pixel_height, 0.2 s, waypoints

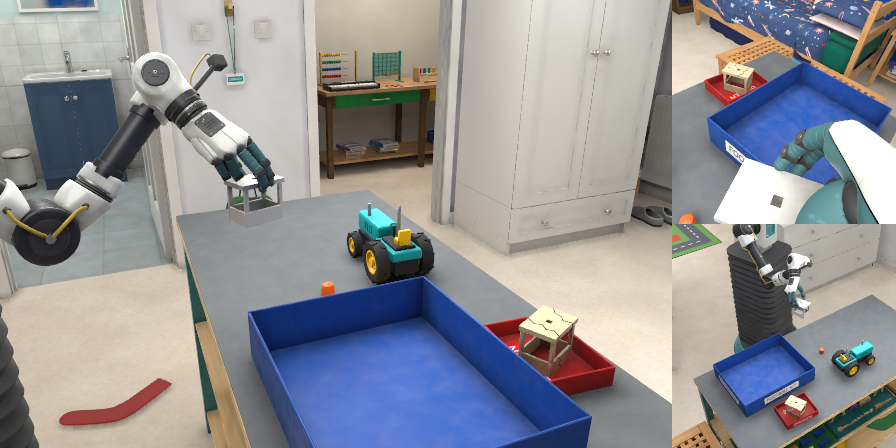R -148 281 935, 33 90 29, 67 0 -74, 54, tips 15 11 124, 24 80 125, 6 80 125, -10 43 56, -22 42 51. Base. Camera 561, -1 37 93, 100 2 0

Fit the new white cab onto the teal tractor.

R253179278500500500485t501517498i498490499m500492498r500499500l501500500 B517471541
